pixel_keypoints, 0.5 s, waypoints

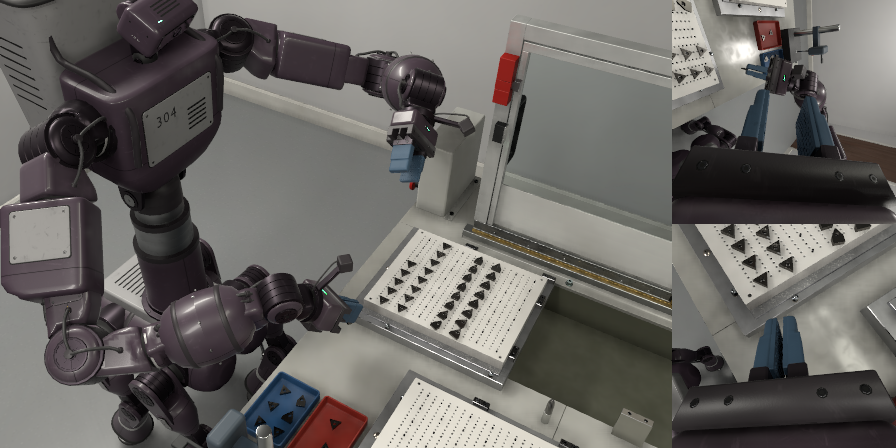R 29 164 1257, 72 21 66, 52 46 -71, 4. L 128 -98 1226, -23 92 -31, -54 -39 -75, 30. Camera 1022, 0 -75 -66

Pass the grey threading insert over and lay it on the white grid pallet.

R453591488509599469514603469 L590421477564500486568510477
